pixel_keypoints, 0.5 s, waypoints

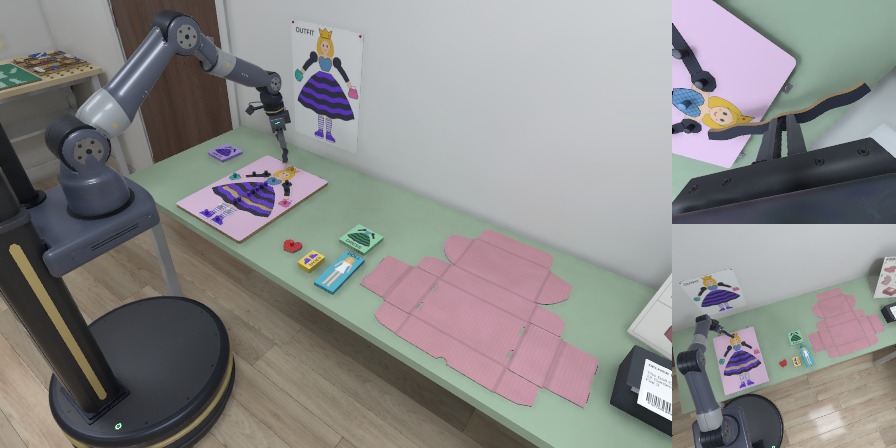R -189 -285 1479, 14 76 64, -20 -61 77, 10. Base. Camera 763, 2 -79 -61

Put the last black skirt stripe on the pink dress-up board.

R429343465434395462437392456 B500500500
